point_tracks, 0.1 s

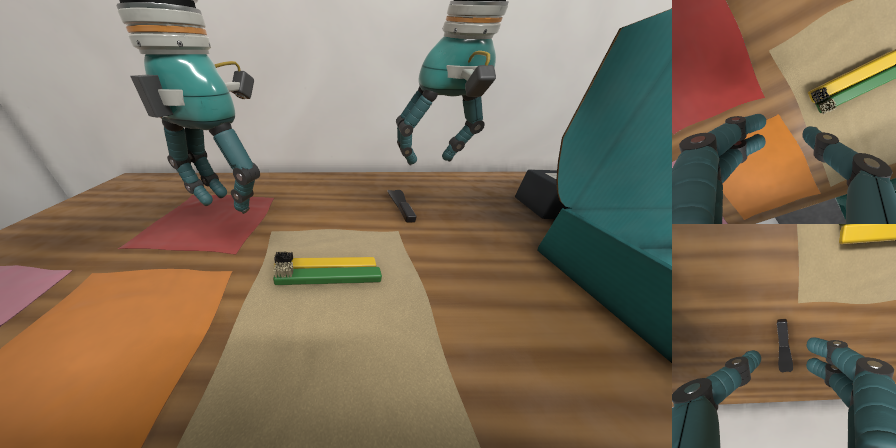R 155 -119 369, 0 70 71, -100 0 -1, 45, tips 0 -32 146, 12 31 147, -12 31 147. L -144 -37 291, 0 79 61, 88 30 -38, 36, tips 0 27 145, 12 -26 146, -12 -26 147. Base. Head 0 33. Camera 1058, 0 -84 -55
0: (457.8, 62.2, 0.284)
1: (448.8, 150.6, 0.369)
2: (409.4, 150.6, 0.369)
3: (0.000, -0.032, 0.146)
4: (0.012, 0.031, 0.147)
5: (-0.012, 0.031, 0.147)
10: (187.5, 86.8, 0.217)
11: (239.8, 200.0, 0.280)
12: (209.8, 189.2, 0.301)
13: (0.000, 0.027, 0.145)
14: (0.012, -0.026, 0.146)
15: (-0.012, -0.026, 0.147)
base: (0.000, 0.000, 0.000)
head: (0.001, 0.578)

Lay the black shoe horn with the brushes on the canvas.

0: (447.1, 78.8, 0.311)
1: (439.6, 158.1, 0.395)
2: (406.4, 158.2, 0.395)
3: (0.000, -0.027, 0.145)
4: (0.012, 0.026, 0.146)
5: (-0.012, 0.026, 0.146)
10: (187.7, 86.9, 0.218)
11: (239.9, 200.0, 0.280)
12: (210.0, 189.2, 0.301)
13: (0.000, 0.028, 0.145)
15: (-0.012, -0.027, 0.147)
head: (0.003, 0.577)
